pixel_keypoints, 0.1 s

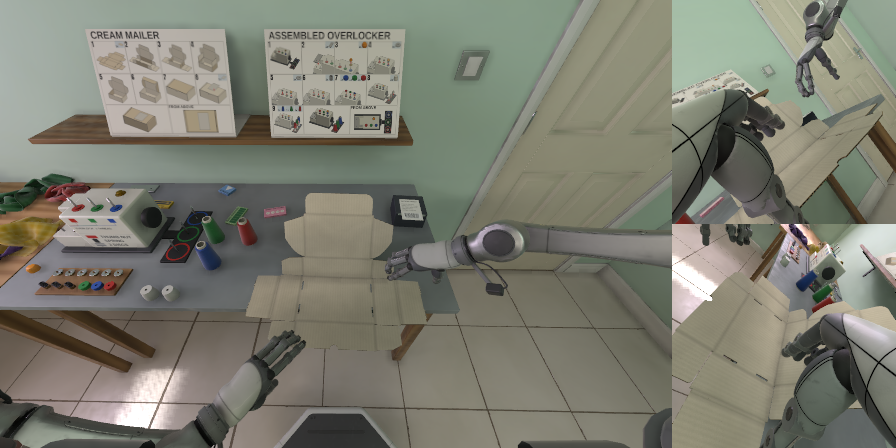R 202 143 621, -5 58 81, -98 -18 7, 104, tips 9 -11 133, 24 108 136, 6 113 135, -12 114 132. L -112 322 539, 45 10 89, -45 88 13, 104, tips 9 9 133, 25 -113 135, 6 -113 135, -12 -114 131. Base. Head 0 46. Camera 1448, 0 -69 -72

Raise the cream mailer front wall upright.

R583549510590585511547573509t501506501i501500499m500494500r500495500 L413760532445740529463683518t501493501i500507501m500505500r500506500
